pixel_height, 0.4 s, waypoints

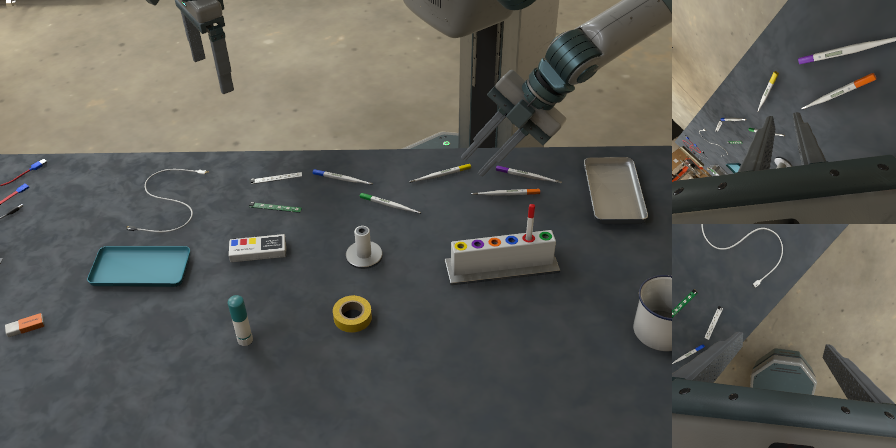R -319 883 1402, 0 100 0, -50 0 87, 128. L 172 975 1181, -57 82 4, 69 51 -52, 30. Camera 1046, -6 68 73, 100 9 0

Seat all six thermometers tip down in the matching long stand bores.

R211069164500500500500 L463156055472544476500
